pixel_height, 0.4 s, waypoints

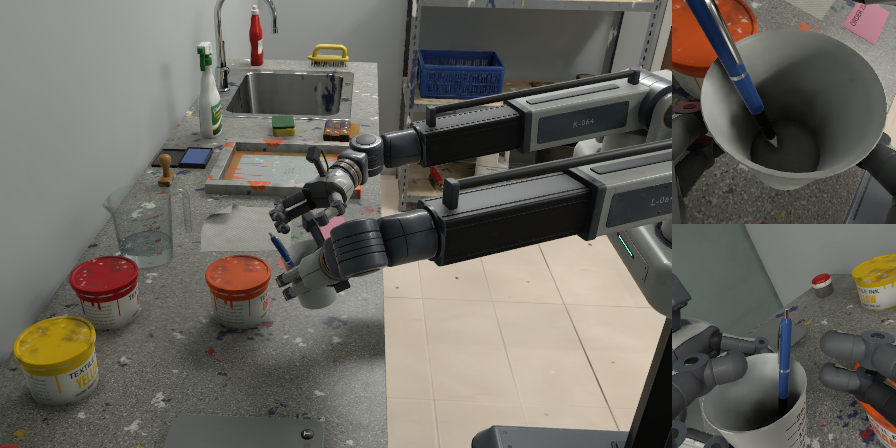R -62 526 935, -52 16 -84, -76 35 54, 44, tips 0 -31 129, 12 29 130, -12 29 131. L -29 596 892, -27 65 71, 86 -17 48, 70, tips 0 47 145, 12 -41 147, -12 -39 146. Camera 724, 1 49 87, 100 -2 0

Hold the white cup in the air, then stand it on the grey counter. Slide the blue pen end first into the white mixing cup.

R309201219530508504501t500500501i500501500m500501500 L317293119498474507485t500493500i500506499m500506499
